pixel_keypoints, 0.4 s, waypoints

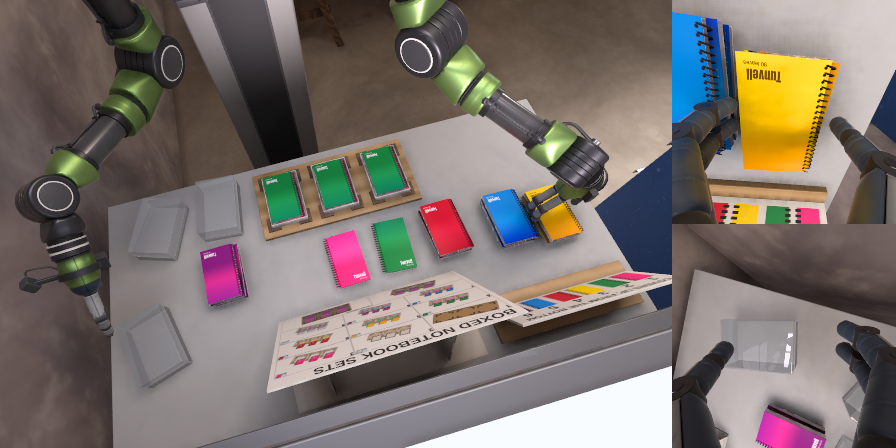R -465 162 747, -14 71 69, -60 -62 51, 102, tips 0 -60 146, 12 59 147, -12 59 146. L 516 -41 899, 6 40 91, 96 -28 6, 91, tips 0 55 146, 12 -53 147, -12 -53 147. Base. Camera 881, -6 -40 -91

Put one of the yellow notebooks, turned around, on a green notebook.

R244564500272659498255587502t500500500i500500500m500500500 L742435504735465503696482504t500492500i500507500m500508500 B500500500
